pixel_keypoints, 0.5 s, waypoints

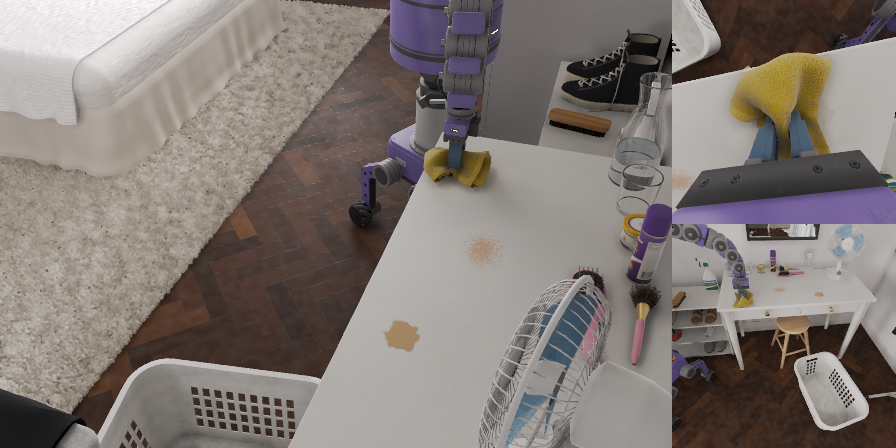R 283 -152 1554, 4 77 64, 37 -60 71, 20. Base. Camera 1678, -4 -77 -64

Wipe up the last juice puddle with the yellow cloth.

R630310539625380539628370535
